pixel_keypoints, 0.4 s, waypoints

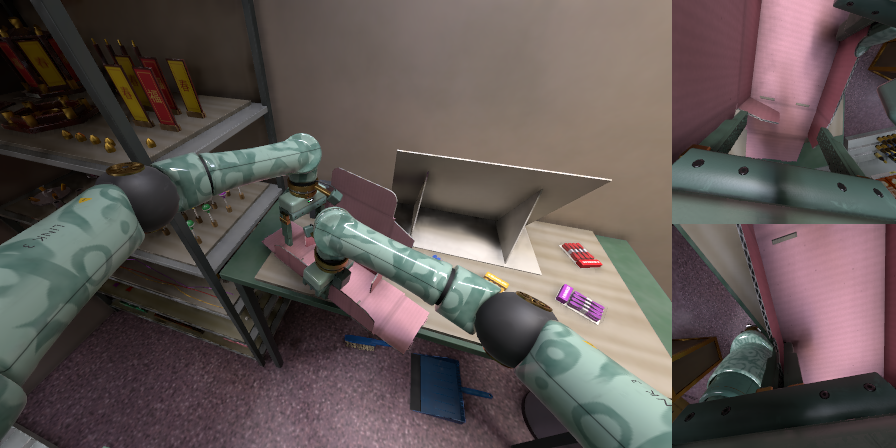R -24 160 583, -11 71 69, 66 -47 58, 3. L -82 18 646, -5 78 62, -66 44 -61, 97. Base. Head 11 43. Camera 547, 0 -73 -68

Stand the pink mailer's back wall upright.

R494556514488605514492599507 L465461486450535488480505484 B500500500
